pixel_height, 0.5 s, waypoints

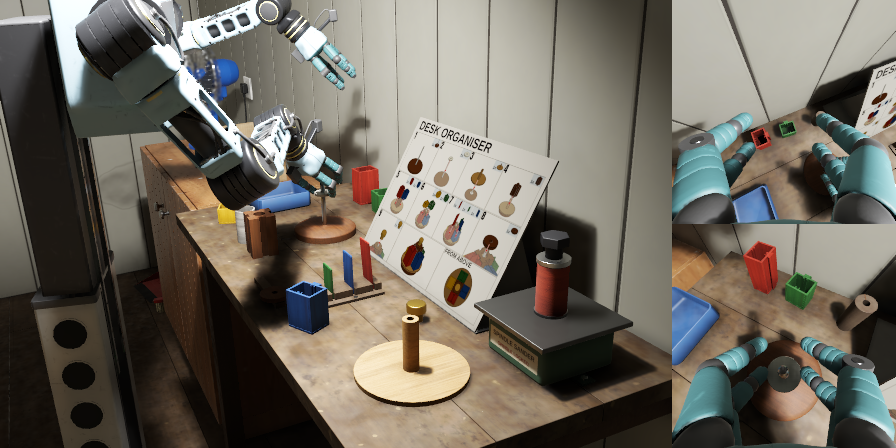R -48 453 1498, 40 74 54, 80 0 -59, 34, tips 19 -25 131, 19 25 131, -19 26 131, -19 -26 131. L 8 237 1633, 68 73 -1, 0 -1 -100, 65, tips 19 41 131, 19 -41 131, -19 -41 131, -19 41 131. Base. Camera 567, -2 34 94, 100 5 0

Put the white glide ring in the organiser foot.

R326211050500500500501t500500500i500500500m500493499r500507499 L344075329500500500501t500500500i500500500m500500500r500500500 B500500500
